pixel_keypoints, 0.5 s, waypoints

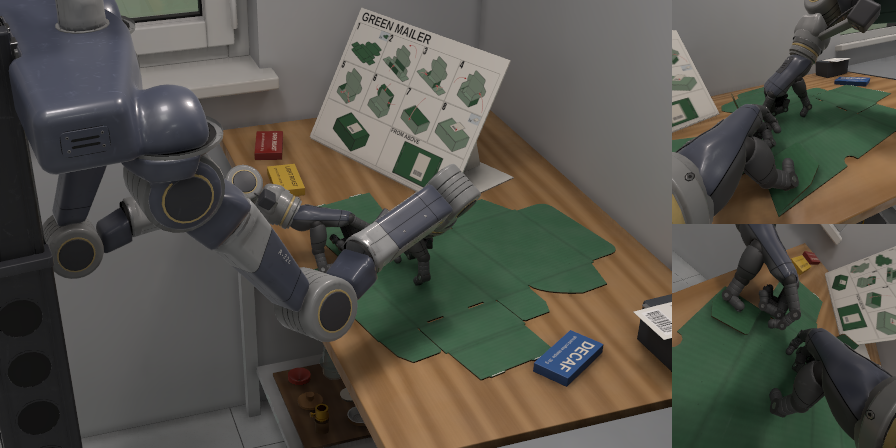R 124 82 1784, 2 86 50, -40 -45 80, 40, tips 15 9 115, 16 85 116, 6 44 74, -10 40 66, -22 39 60. L 32 72 1783, 45 89 3, -89 45 -7, 28, tips 16 -17 106, 16 -76 107, 6 -44 74, -10 -40 66, -21 -39 60. Base. Camera 1769, 0 -87 -50

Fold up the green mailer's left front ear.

R571485500576586502563565498t501511498i500490499m500500498r500500498l501500500 L494454482508560486540536487t498511510i499493509m500500500r500500500l500500500
